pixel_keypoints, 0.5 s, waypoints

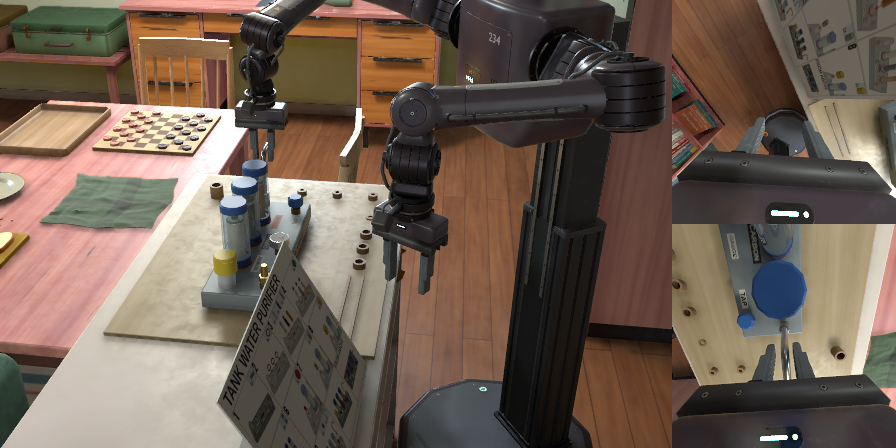R -165 -157 1816, 0 87 49, -99 -7 12, 24. L 114 87 1274, 0 87 49, -78 -31 55, 54. Base. Camera 922, 0 -87 -49

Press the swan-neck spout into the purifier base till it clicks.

R433255485453334484417331487 L574481500552568500590592500 B500500500
